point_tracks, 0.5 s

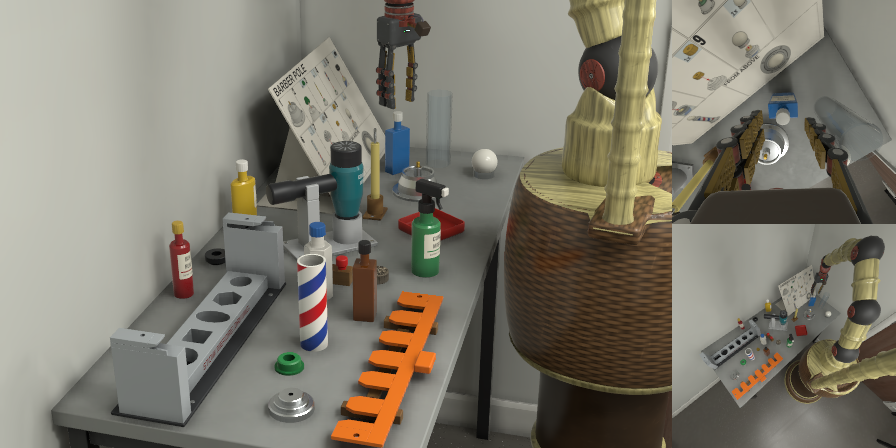R 140 -287 2261, 2 91 41, 79 -27 56, 54. Camera 874, -2 -91 -42
0: (398.1, 41.3, 2.211)
1: (385.1, 97.6, 2.240)
2: (410.1, 90.9, 2.282)

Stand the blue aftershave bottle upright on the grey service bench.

0: (397.3, 48.1, 2.217)
1: (387.4, 103.3, 2.251)
2: (406.4, 98.2, 2.283)
